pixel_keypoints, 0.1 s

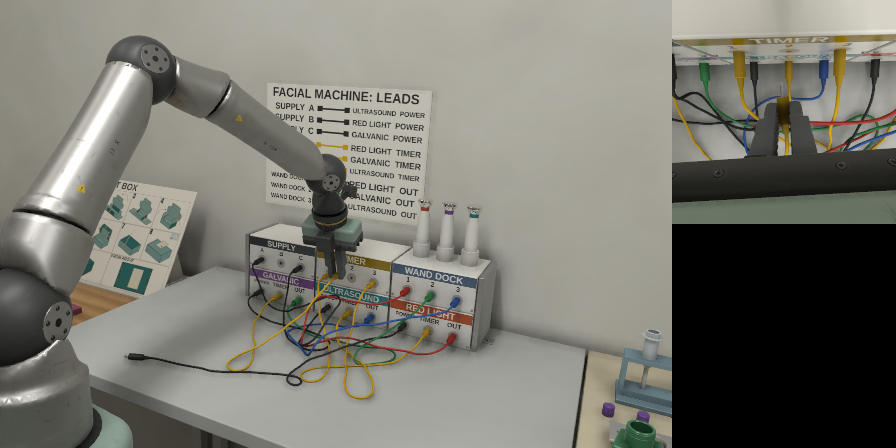R 2 97 1144, 9 84 53, 92 13 -37, 10. Base. Camera 509, 4 -97 -25

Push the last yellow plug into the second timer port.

R498506515501577512510580515
